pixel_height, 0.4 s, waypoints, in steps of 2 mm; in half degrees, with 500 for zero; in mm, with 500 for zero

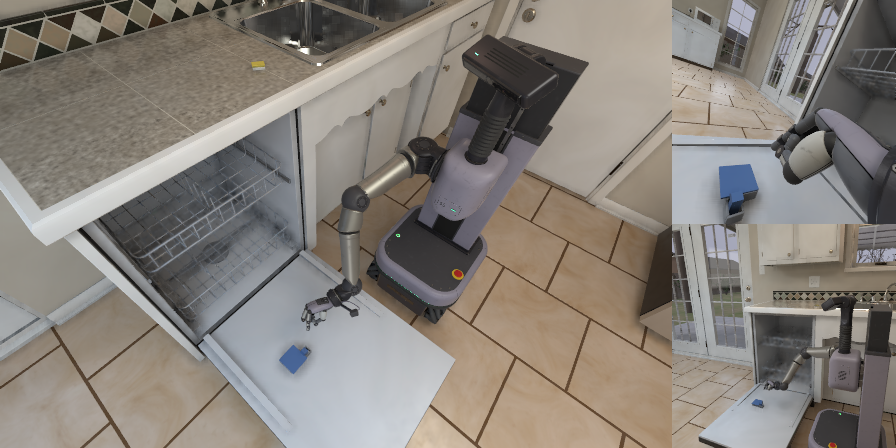R -46 1034 375, -34 74 -58, -89 -45 -5, 0, tips 18 37 67, 15 40 104, 5 36 62, -9 34 56. Camera 1361, 3 78 62, 100 -4 0

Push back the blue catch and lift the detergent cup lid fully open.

R308331145t500500500i500500501m500500501r500500500
